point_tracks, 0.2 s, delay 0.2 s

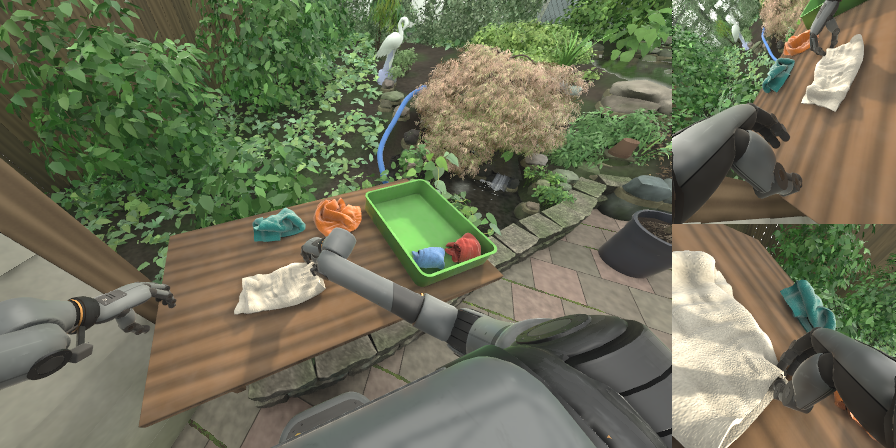R -76 137 778, -1 68 74, -70 -53 48, 17, tips 18 37 120, 25 68 123, 6 73 123, -15 75 121. L -443 224 553, 0 68 73, -35 69 -63, 50, tips 17 -13 123, 27 -80 125, 6 -80 125, -16 -80 121. Base. Camera 681, 0 -68 -73
0: (310.5, 241.1, 0.689)
1: (316.5, 265.8, 0.769)
2: (309.6, 259.2, 0.786)
3: (0.018, 0.037, 0.120)
4: (0.025, 0.068, 0.123)
5: (0.006, 0.073, 0.123)
6: (-0.015, 0.075, 0.121)
10: (121.4, 291.6, 0.464)
11: (142.7, 327.6, 0.530)
12: (167.2, 300.9, 0.575)
13: (0.017, -0.013, 0.123)
14: (0.027, -0.080, 0.125)
15: (0.006, -0.080, 0.125)
16: (-0.016, -0.080, 0.121)
base: (0.000, 0.000, 0.000)

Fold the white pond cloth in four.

0: (310.2, 239.8, 0.693)
1: (316.3, 264.3, 0.773)
2: (309.0, 258.2, 0.790)
3: (0.017, 0.032, 0.122)
4: (0.025, 0.066, 0.124)
5: (0.006, 0.068, 0.124)
6: (-0.015, 0.067, 0.121)
10: (121.3, 291.7, 0.464)
11: (142.6, 327.7, 0.530)
12: (167.2, 300.8, 0.575)
15: (0.006, -0.080, 0.124)
16: (-0.015, -0.080, 0.121)
